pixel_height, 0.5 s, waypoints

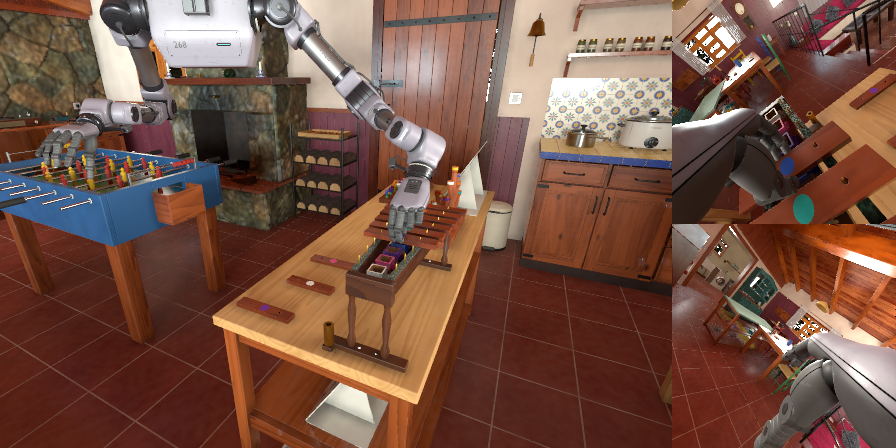R -644 205 871, -1 87 -50, 13 -49 -86, 96, tips 15 -12 123, 26 105 124, 5 106 125, -16 106 122, -40 102 103. L 154 352 791, -1 100 0, 49 0 87, 29, tips 15 -25 124, 22 -69 125, 5 -69 124, -12 -42 56, -28 -39 51. Base. Camera 574, 0 38 92, 100 1 0

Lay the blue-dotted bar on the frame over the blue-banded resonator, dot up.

Rt500500500r500500500 L399233221500500500507t500503500i500497500m500497500r500501500l500500500 B500500500
